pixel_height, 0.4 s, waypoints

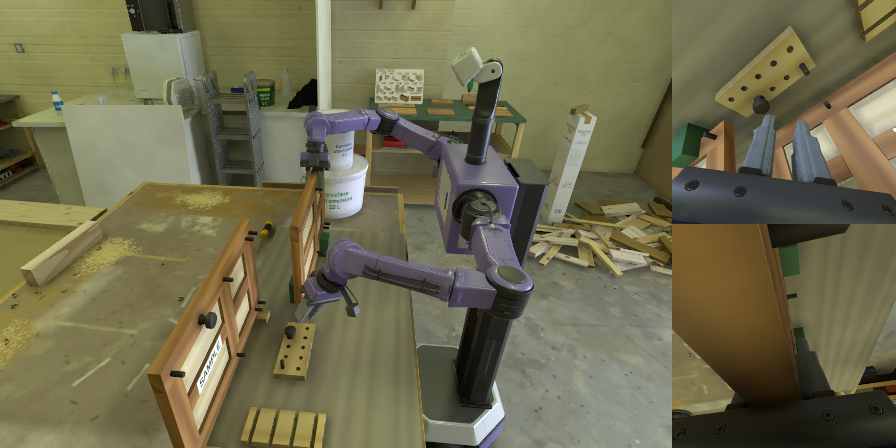R -72 582 1208, -4 93 -37, 99 0 -10, 28. L -75 691 731, -47 88 10, -74 -33 -58, 22. Base. Camera 866, 0 51 86, 100 0 0

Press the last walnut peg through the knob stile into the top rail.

R313192271498499499490 L291344136532501483500 B500500500
